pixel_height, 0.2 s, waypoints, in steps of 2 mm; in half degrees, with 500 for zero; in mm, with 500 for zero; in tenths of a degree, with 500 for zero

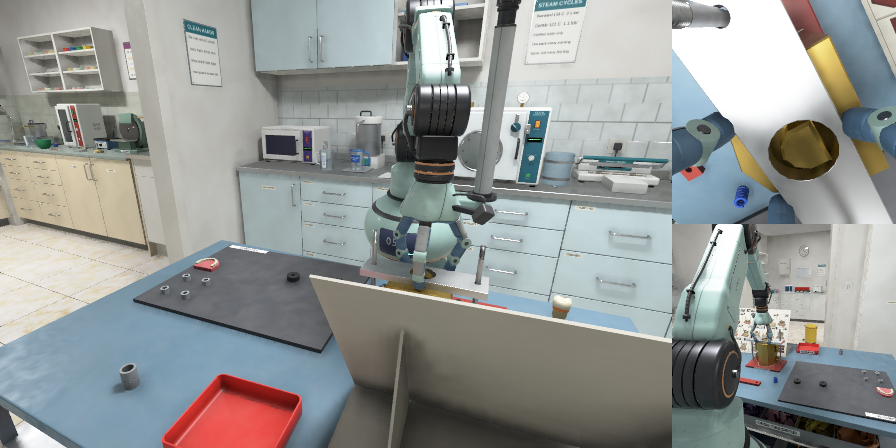R 148 256 514, -1 100 -3, -99 -1 -11, 69, tips 0 -41 146, 40 23 147, -35 18 146. Base. Camera 1262, 0 32 95, 100 0 0

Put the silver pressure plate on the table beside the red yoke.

R424267503500500500484t500508499i487491497m509500498 B500500500
